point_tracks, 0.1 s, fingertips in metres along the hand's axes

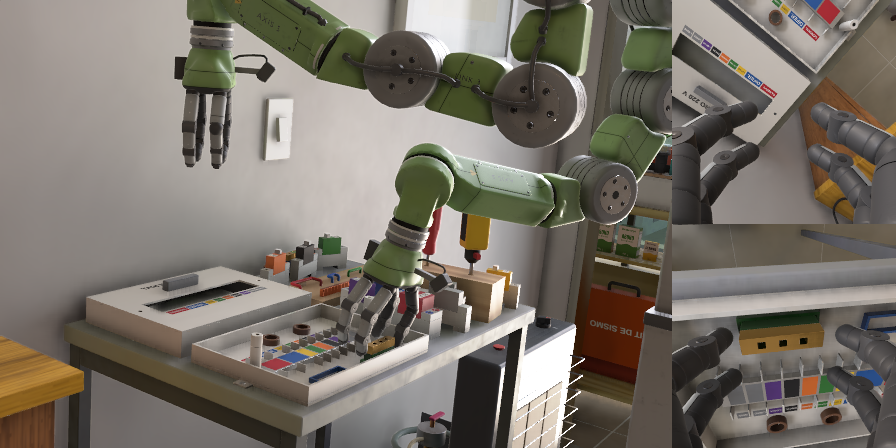R 52 167 1336, -30 93 21, -58 0 -81, 76, tips 18 -45 147, 18 47 147, -18 43 147, -18 -43 147. L -184 -98 1288, -8 97 21, 0 21 -98, 39, tips 18 27 146, 18 -28 147, -18 -28 147, -18 28 147. Base. Camera 1313, 8 -98 -21
0: (396.3, 261.2, 1.310)
1: (387.7, 333.0, 1.375)
2: (351.8, 339.5, 1.297)
3 thumb: (0.018, -0.045, 0.147)
4 index: (0.018, 0.047, 0.147)
5 middle: (-0.018, 0.043, 0.147)
6 ring: (-0.018, -0.043, 0.147)
10: (209.4, 68.3, 1.263)
11: (202.5, 156.6, 1.259)
12: (208.1, 150.9, 1.317)
13 thumb: (0.018, 0.027, 0.146)
14 index: (0.018, -0.028, 0.147)
15 middle: (-0.018, -0.028, 0.147)
16 ring: (-0.018, 0.028, 0.147)
base: (0.000, 0.000, 0.000)

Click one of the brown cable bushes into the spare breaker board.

0: (396.5, 261.4, 1.310)
1: (387.3, 333.2, 1.374)
2: (352.7, 339.5, 1.298)
4 index: (0.018, 0.044, 0.147)
5 middle: (-0.018, 0.044, 0.147)
6 ring: (-0.018, -0.044, 0.146)
10: (209.8, 68.3, 1.263)
11: (202.8, 156.6, 1.259)
12: (208.4, 151.0, 1.316)
13 thumb: (0.018, 0.026, 0.146)
14 index: (0.018, -0.027, 0.146)
15 middle: (-0.018, -0.027, 0.146)
16 ring: (-0.018, 0.027, 0.146)
